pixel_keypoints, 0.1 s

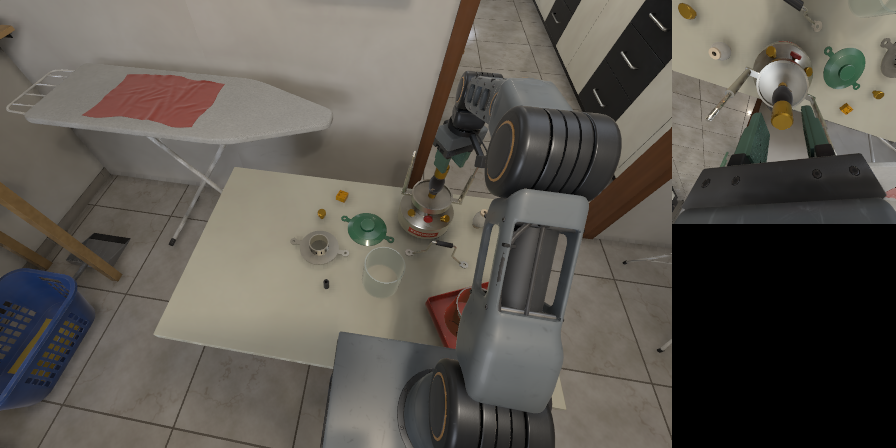R 279 -152 766, 0 57 82, -92 31 -22, 42. Base. Camera 812, 0 -56 -83

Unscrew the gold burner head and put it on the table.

R626340515621397510598403517 B500500500
